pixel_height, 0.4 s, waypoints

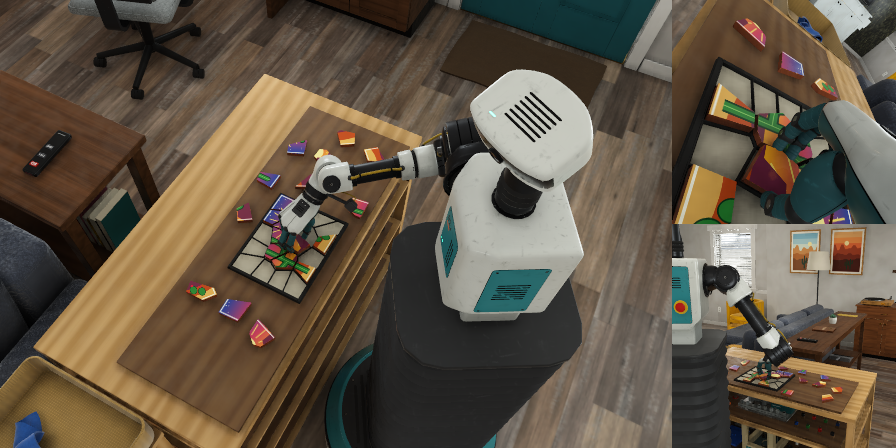R -82 1386 829, -13 99 -10, -69 -16 -71, 40, tips 14 16 124, 24 71 126, 6 70 125, -10 43 56, -22 42 51. Base. Camera 1428, 1 84 54, 100 -2 0

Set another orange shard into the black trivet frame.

R295241042500500500507t500495500i500504500m500504500r500500500l501499501 B500500500
